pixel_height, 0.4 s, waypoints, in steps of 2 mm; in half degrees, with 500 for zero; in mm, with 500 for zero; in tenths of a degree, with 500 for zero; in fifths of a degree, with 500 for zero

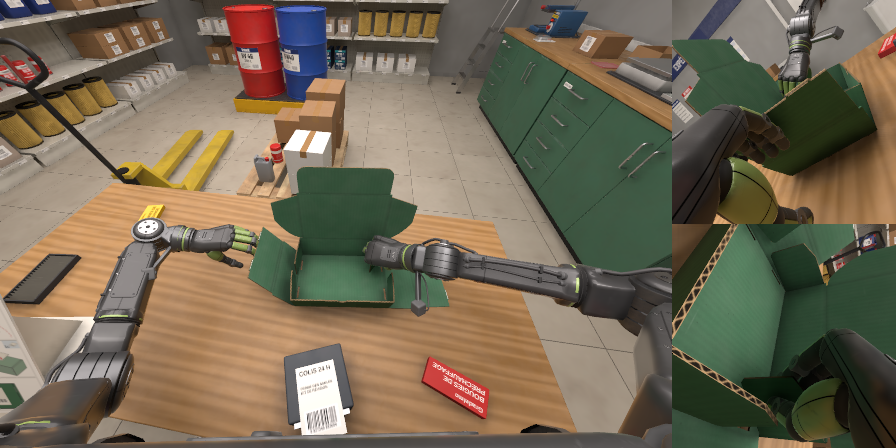R 112 566 372, 2 85 52, -97 -11 22, 0, tips 18 41 123, 21 54 126, 2 50 123, -12 48 120, -27 49 109. L -234 529 349, 57 82 4, -82 57 -7, 60, tips 15 -9 125, 21 -85 126, 4 -84 126, -13 -85 122, -28 -87 110. Base. Head -1 48. Camera 1413, 0 74 67, 100 0 0

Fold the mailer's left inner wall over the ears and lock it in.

R374258424500500500500t502531483i498479490m503490494r501495497l500500500 L255262446500497500501t500500500i500500500m500499500r500500500 B500500500
